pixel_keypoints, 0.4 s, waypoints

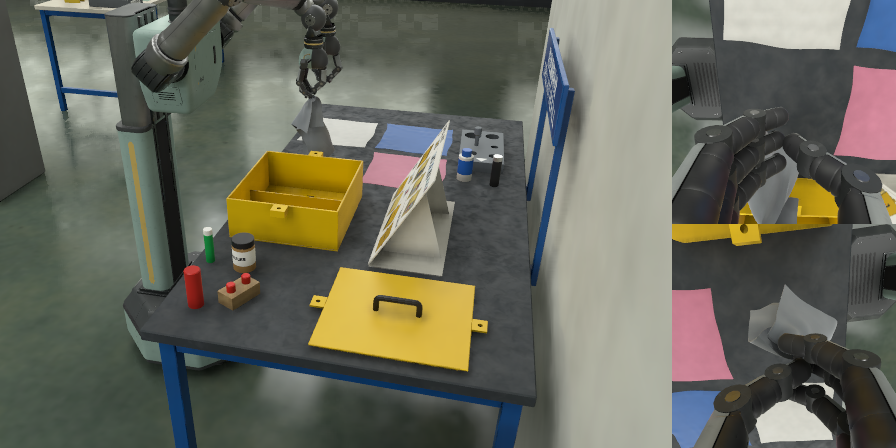R -71 -420 2043, -1 87 49, -97 -13 21, 0, tips 0 13 138, 23 5 141, 0 24 148, -23 5 141. L -31 -496 2171, 0 87 50, 97 13 -22, 0, tips 0 8 142, 23 -6 146, 0 -7 148, -23 -4 146. Base. Camera 912, 1 -87 -49

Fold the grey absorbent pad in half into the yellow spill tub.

R476250493t500511490i500500500m500477492r500500500 L491228504502282501480279507t500536503i500462502m500463502r500460502
